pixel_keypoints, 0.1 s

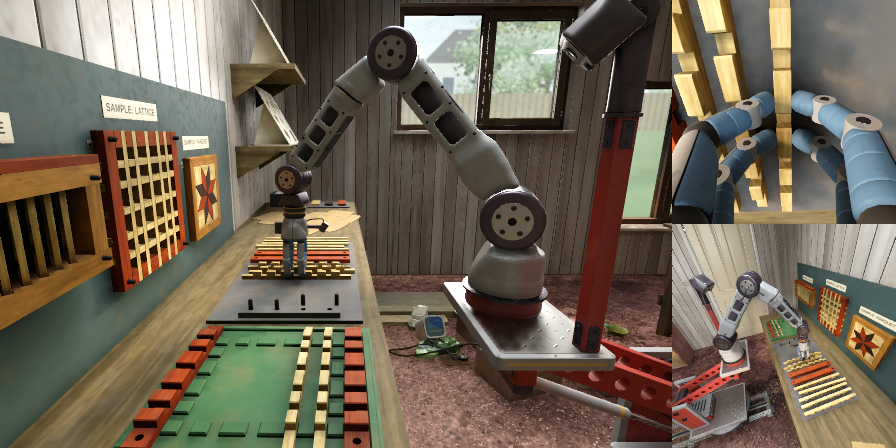R -110 126 1050, 0 97 23, -2 23 -97, 11, tips 18 -14 147, 18 13 147, -18 14 147, -18 -14 147. Camera 1245, 0 -97 -23

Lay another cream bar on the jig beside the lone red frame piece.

R458502500460564495458566506t500501499i500497499m500497500r500504500
